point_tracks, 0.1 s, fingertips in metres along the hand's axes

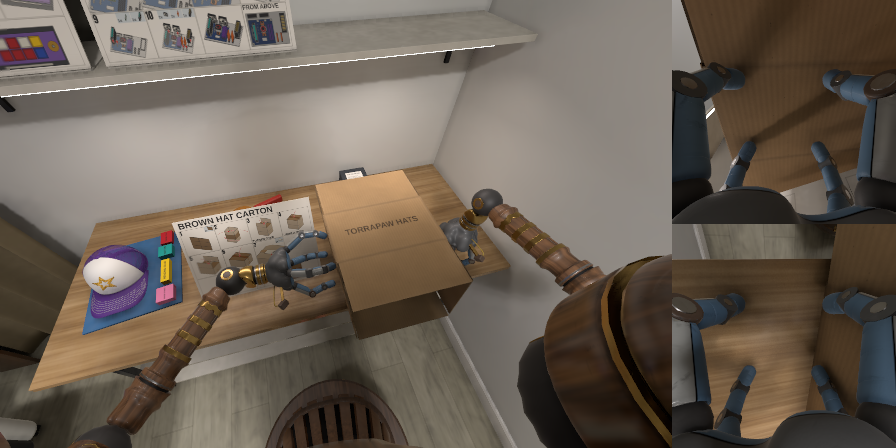R 391 119 983, -21 65 73, -84 -50 20, 130, tips 0 -75 179, 75 0 179, 0 74 179, -75 0 179. L -31 112 799, 97 -19 16, 17 98 13, 130, tips 0 75 179, 75 0 179, 0 -75 179, -74 0 179. Base. Camera 876, 0 -62 -78
0: (456.0, 234.9, 0.895)
1: (457.1, 265.0, 0.968)
2: (420.5, 244.4, 0.998)
3 thumb: (0.000, -0.075, 0.179)
4 index: (0.075, 0.000, 0.179)
5 middle: (0.000, 0.074, 0.179)
6 ring: (-0.075, 0.000, 0.179)
10: (285.8, 267.7, 0.780)
11: (329.0, 282.5, 0.809)
12: (320.5, 235.6, 0.789)
13 thumb: (0.000, 0.075, 0.179)
14 index: (0.075, 0.000, 0.179)
15 middle: (0.000, -0.075, 0.179)
16 ring: (-0.074, 0.000, 0.179)
base: (0.000, 0.000, 0.000)

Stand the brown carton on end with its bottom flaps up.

0: (451.3, 235.4, 0.892)
1: (451.2, 266.4, 0.964)
2: (415.1, 244.7, 0.990)
5 middle: (0.000, 0.075, 0.179)
10: (284.9, 267.5, 0.777)
11: (328.4, 282.2, 0.806)
12: (319.7, 235.2, 0.786)
13 thumb: (0.000, 0.075, 0.178)
base: (0.000, 0.000, 0.001)
